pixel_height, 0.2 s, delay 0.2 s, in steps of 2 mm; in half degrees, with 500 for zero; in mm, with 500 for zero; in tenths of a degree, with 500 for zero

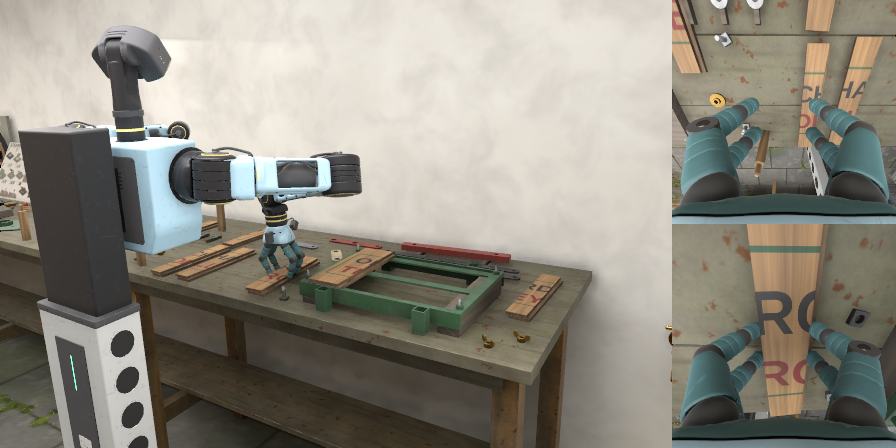R -165 514 1462, 7 100 -4, 87 -8 -48, 46, tips 19 -29 131, 19 33 131, -19 33 131, -19 -29 131. L -486 366 1727, 0 100 -1, 83 -1 -56, 51, tips 19 33 131, 19 -34 131, -19 -34 131, -19 34 131. Base. Camera 1357, -1 25 97, 100 4 0

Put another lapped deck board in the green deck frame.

R281250451502500505485t500515497i500476494m500480496r500522493 L201207488497501495501t500500500i500500500m500500500r500500500 B500500500
